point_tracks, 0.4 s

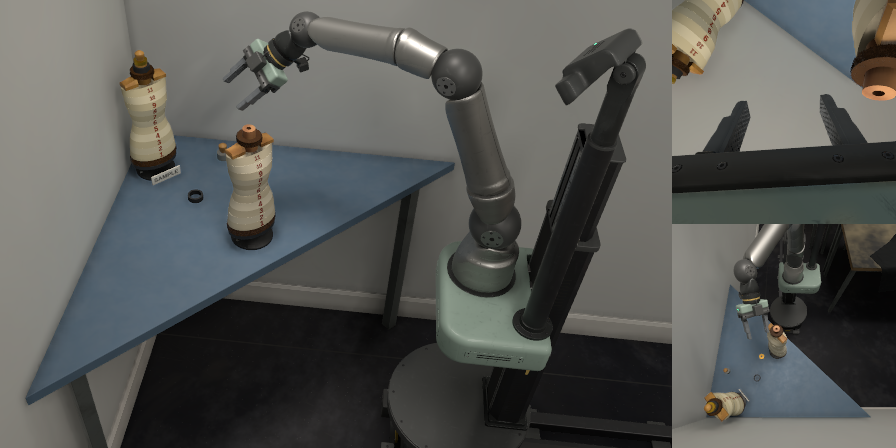R -230 -305 1711, -75 54 39, 44 84 -31, 70. Base. Camera 1364, 6 -72 -69
0: (272.2, 58.1, 1.664)
1: (227.3, 75.3, 1.725)
2: (242.7, 106.1, 1.697)
base: (0.000, 0.000, 0.000)

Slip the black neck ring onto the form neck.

0: (258.4, 42.5, 1.697)
1: (212.5, 63.6, 1.742)
2: (236.7, 90.8, 1.750)
